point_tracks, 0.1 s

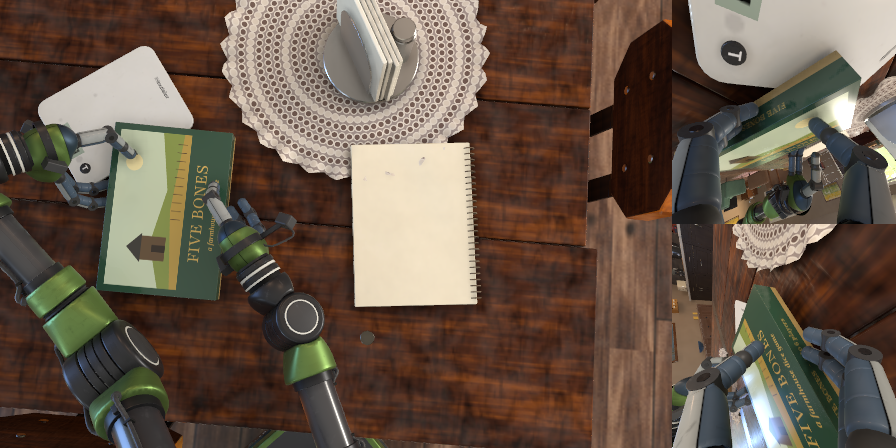R -173 -37 1008, -34 -64 69, 49 51 71, 41, tips 0 -31 146, 12 29 146, -12 27 146. L -351 -85 1013, 57 17 80, 59 -76 -27, 64, tips 0 36 145, 12 -36 147, -12 -55 146. Camera 1056, 1 -13 -99
0: (244.6, 249.7, 0.925)
1: (214.0, 188.9, 0.986)
2: (237.7, 209.5, 1.030)
3: (0.000, -0.031, 0.146)
4: (0.012, 0.029, 0.146)
5: (-0.012, 0.027, 0.146)
10: (43.7, 150.3, 0.917)
11: (128.0, 148.7, 1.002)
12: (101.6, 190.2, 1.024)
13: (0.000, 0.036, 0.145)
14: (0.012, -0.036, 0.147)
15: (-0.012, -0.055, 0.146)

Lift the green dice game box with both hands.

0: (242.9, 250.6, 0.927)
1: (212.6, 190.7, 0.989)
2: (234.4, 210.0, 1.030)
4: (0.012, 0.029, 0.147)
5: (-0.012, 0.018, 0.144)
10: (47.3, 152.0, 0.924)
11: (129.1, 152.2, 1.010)
12: (106.9, 188.6, 1.029)
13: (0.000, 0.042, 0.145)
14: (0.012, -0.039, 0.147)
15: (-0.012, -0.033, 0.146)
